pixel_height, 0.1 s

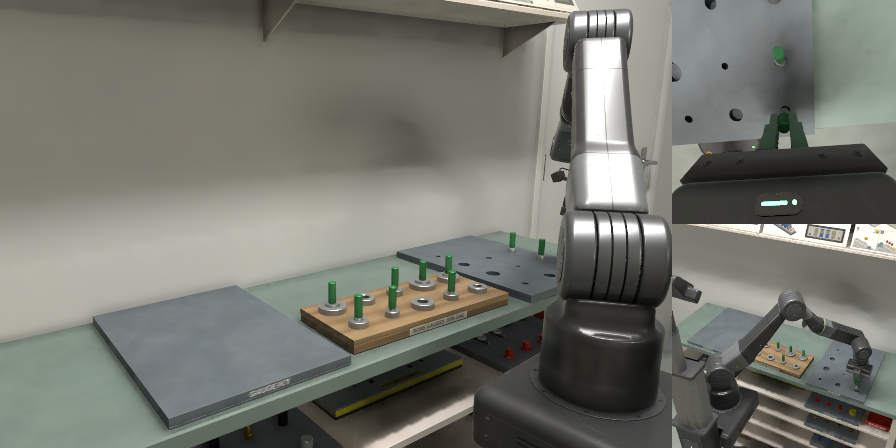R 574 341 1254, -8 99 11, 82 0 58, 14. Base. Camera 420, 0 23 97, 100 0 0

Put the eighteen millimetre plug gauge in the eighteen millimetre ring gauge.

R571233105500500500486 B500500500
